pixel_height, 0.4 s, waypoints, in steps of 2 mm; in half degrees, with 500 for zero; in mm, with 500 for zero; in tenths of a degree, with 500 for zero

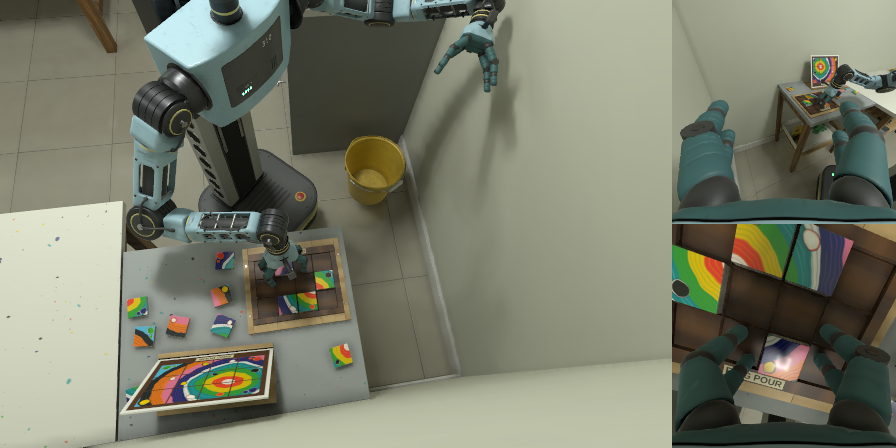R -69 1131 308, 9 98 -20, -89 -1 -46, 75, tips 19 -46 131, 19 46 131, -19 43 131, -19 -43 131. L 372 809 725, -31 23 -92, -95 -9 30, 112, tips 19 66 131, 19 -66 131, -19 -66 131, -19 66 131. Base. Camera 1939, 6 93 37, 100 -6 0

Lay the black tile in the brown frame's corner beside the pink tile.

R284269407500500500501t500500500i500500500m500502500r500498500 L465074565 B500500501
